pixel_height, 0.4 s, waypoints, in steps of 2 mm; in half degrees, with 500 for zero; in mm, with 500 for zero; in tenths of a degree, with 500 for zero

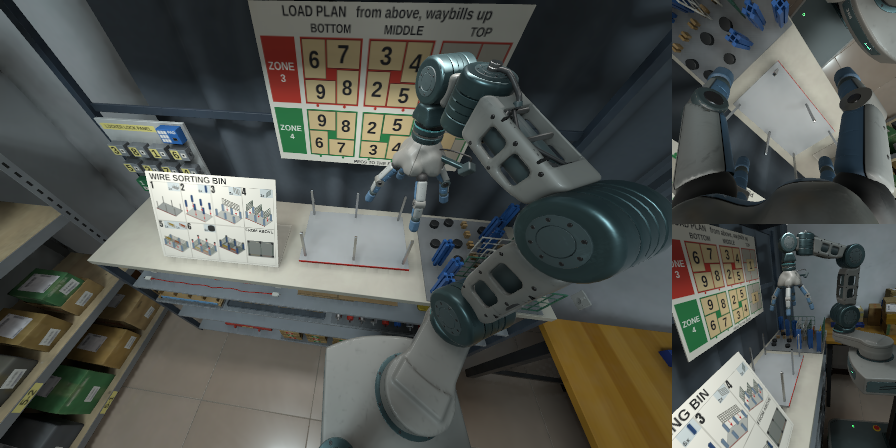R 179 386 420, 0 100 0, -100 0 2, 160, tips 0 -93 158, 93 0 158, 0 93 158, -93 0 158. Base. Camera 1550, 0 76 65, 100 0 0

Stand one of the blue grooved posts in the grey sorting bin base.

R405196582 B521499430
